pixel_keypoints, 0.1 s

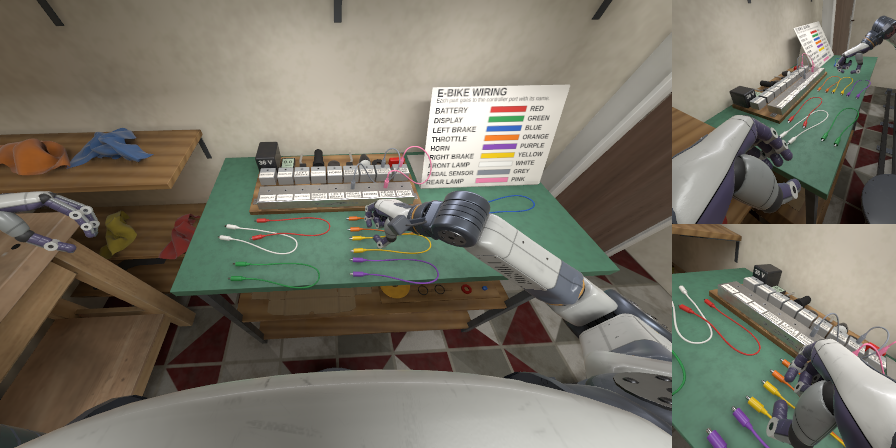R 87 24 551, -33 59 74, -34 -81 49, 13, tips 18 27 106, 17 67 108, 6 44 74, -10 41 66, -21 39 59. L -495 28 429, 50 69 52, -60 71 -36, 24, tips 15 -28 124, 21 -66 125, 4 -66 125, -12 -67 122, -27 -69 109. Base. Camera 539, 0 -61 -79

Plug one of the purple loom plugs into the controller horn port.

R568486477540544462534523476t500500500i500500500m500500500r500500500l500500500 L162449500233531502253510497t500500500i500500499m500501500r500500500l500500500 B500500500
